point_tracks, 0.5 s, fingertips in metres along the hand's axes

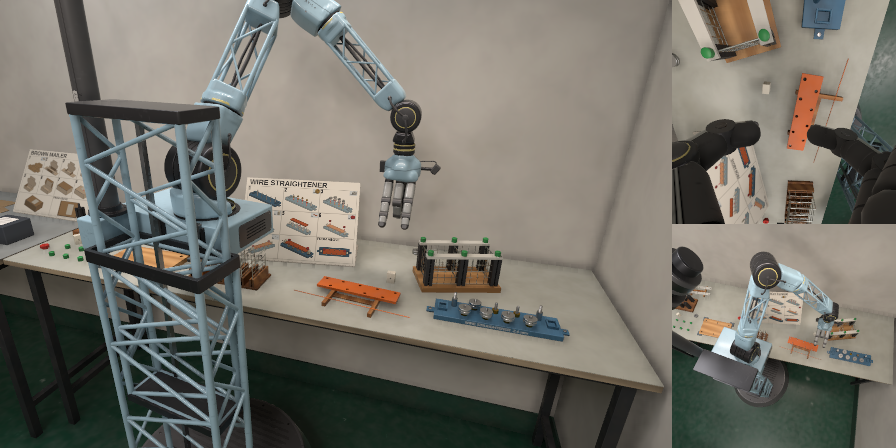R 187 -31 1189, -1 93 36, -28 34 -90, 48, tips 0 -37 157, 30 125 157, 0 35 160, -30 123 159. Base. Camera 653, 2 -93 -36
0: (401.5, 172.2, 1.146)
1: (400.4, 208.6, 1.220)
2: (397.0, 216.1, 1.159)
3 thumb: (0.000, -0.037, 0.157)
4 index: (0.030, 0.125, 0.157)
5 middle: (0.000, 0.035, 0.160)
6 ring: (-0.030, 0.123, 0.159)
base: (0.000, 0.000, 0.000)

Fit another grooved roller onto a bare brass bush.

0: (361.7, 164.5, 1.206)
1: (362.5, 199.7, 1.280)
2: (357.5, 206.3, 1.218)
3 thumb: (0.000, -0.036, 0.157)
4 index: (0.030, 0.124, 0.157)
6 ring: (-0.030, 0.125, 0.156)
